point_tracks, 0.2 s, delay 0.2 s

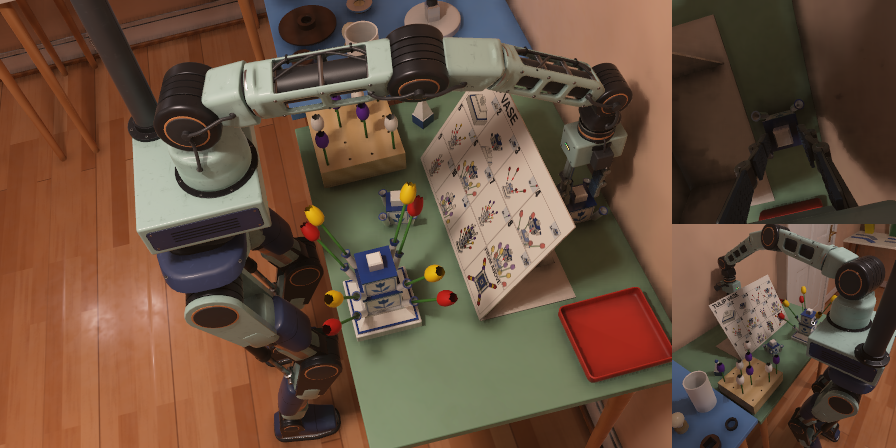R 485 -67 1413, 13 55 82, 97 -25 1, 48. Base. Camera 1212, -13 -56 -82
0: (589.2, 150.4, 1.314)
1: (562.9, 193.3, 1.413)
2: (595.8, 184.8, 1.413)
base: (0.000, 0.000, 0.000)

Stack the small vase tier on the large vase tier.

0: (589.2, 150.4, 1.314)
1: (569.9, 191.5, 1.413)
2: (588.8, 186.7, 1.413)
